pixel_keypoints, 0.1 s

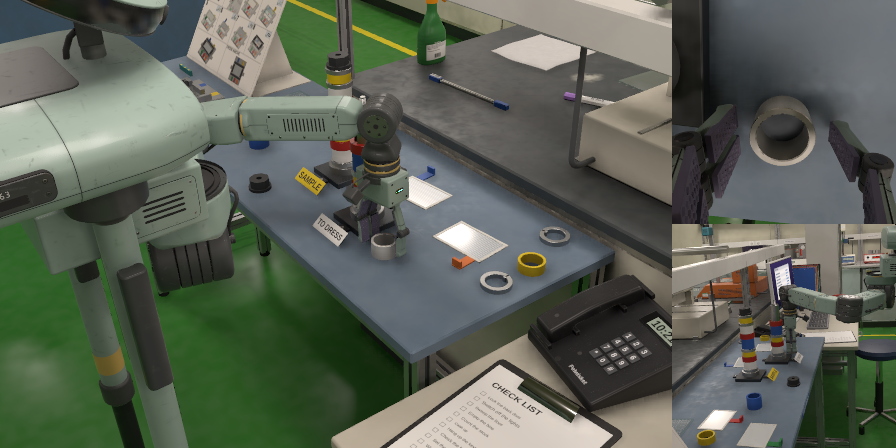R 90 28 1465, 6 84 53, 65 37 -66, 72. Base. Camera 843, -6 -84 -53

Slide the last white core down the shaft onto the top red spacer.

R545436500535511494560531506 B500500500
